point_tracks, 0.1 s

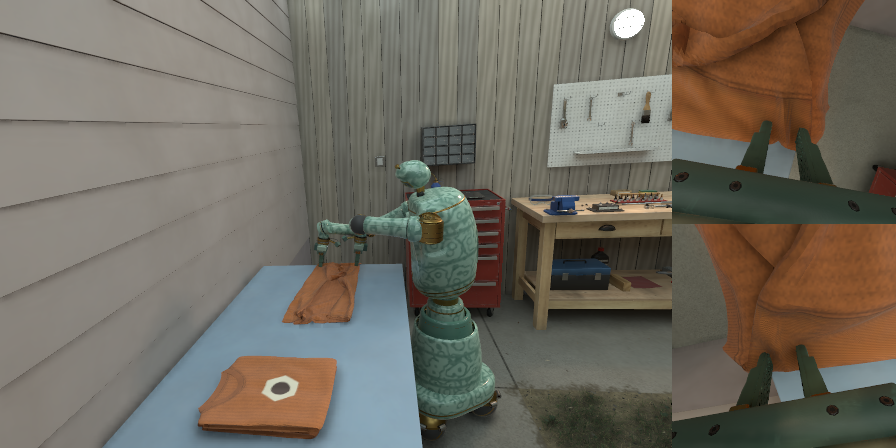R -82 220 1958, -11 96 28, -12 26 -96, 29. L 114 211 1930, -11 96 27, 14 -25 96, 29. Base. Camera 723, -7 -96 -25
0: (322.2, 242.2, 1.925)
1: (320.8, 260.9, 1.981)
2: (319.4, 264.2, 1.934)
10: (358.7, 240.9, 1.898)
11: (356.2, 260.0, 1.954)
12: (355.5, 263.2, 1.907)
base: (0.000, 0.000, 0.000)

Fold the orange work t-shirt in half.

0: (322.2, 242.9, 1.926)
1: (320.8, 261.7, 1.981)
2: (319.5, 264.7, 1.937)
10: (358.5, 241.4, 1.898)
11: (356.0, 260.5, 1.953)
12: (355.3, 263.6, 1.908)
